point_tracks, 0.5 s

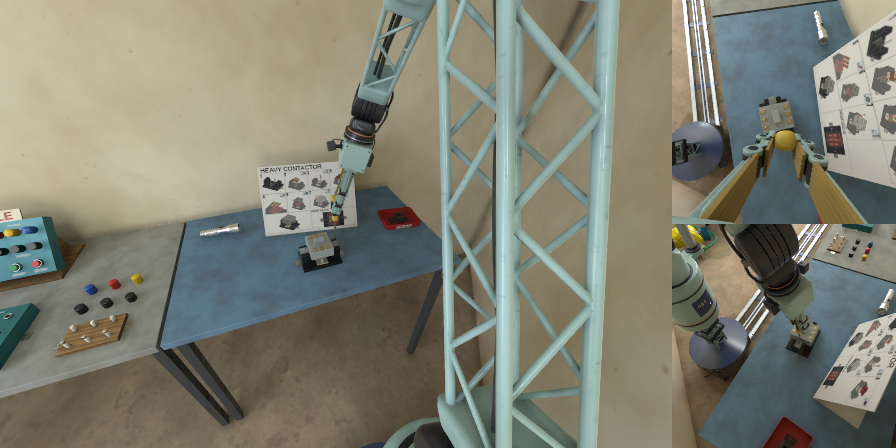R 5 -70 868, -25 75 61, 4 -62 78, 32. Base. Head -20 38. Camera 725, 0 -79 -61
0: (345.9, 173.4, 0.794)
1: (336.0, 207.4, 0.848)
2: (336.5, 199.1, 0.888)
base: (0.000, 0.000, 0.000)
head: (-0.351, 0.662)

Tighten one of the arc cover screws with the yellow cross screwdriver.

0: (342.7, 170.2, 0.816)
1: (337.3, 204.1, 0.866)
2: (333.5, 201.7, 0.878)
